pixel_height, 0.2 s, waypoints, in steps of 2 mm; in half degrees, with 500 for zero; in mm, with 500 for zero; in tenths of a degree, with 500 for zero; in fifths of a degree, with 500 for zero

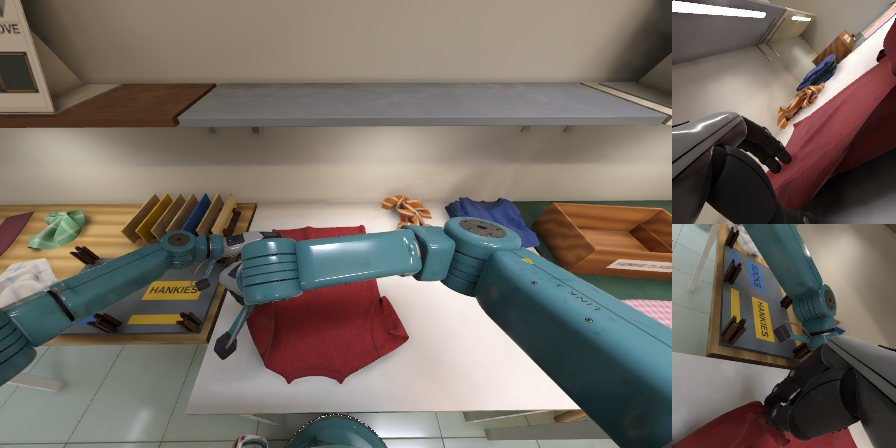R -167 425 198, 0 100 0, -79 0 61, 0, tips 15 41 124, 23 52 126, 5 40 122. L -186 526 387, 43 87 23, -77 49 -41, 55, tips 15 -12 125, 21 -82 125, 4 -83 126. Base. Head 0 46. Camera 1339, 0 72 70, 100 0 0

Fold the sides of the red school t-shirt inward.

Rt504530485i495477489m501496498 L275255406501501499501t500500500i500500501m500500500 B500500500 E500499
